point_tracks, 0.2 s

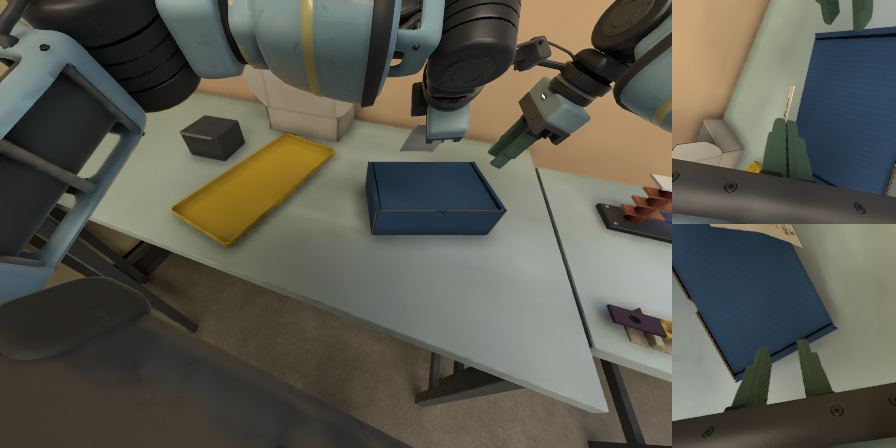R 315 -133 448, -30 53 80, 28 -75 60, 29. L 175 -176 406, 26 -3 96, -1 100 3, 0. Base. Head 22 49. Camera 393, 0 -65 -76
0: (565.1, 94.3, 0.352)
1: (499.3, 161.7, 0.433)
2: (495.8, 147.4, 0.462)
10: (449.0, 85.8, 0.290)
11: (434.4, 128.8, 0.406)
12: (434.7, 117.3, 0.406)
base: (0.000, 0.000, 0.000)
head: (0.382, 0.859)

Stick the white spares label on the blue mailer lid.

0: (565.3, 94.1, 0.352)
1: (499.4, 161.6, 0.433)
2: (495.9, 147.3, 0.462)
10: (471.0, 86.0, 0.284)
11: (449.3, 130.1, 0.401)
12: (449.5, 118.5, 0.400)
head: (0.380, 0.858)
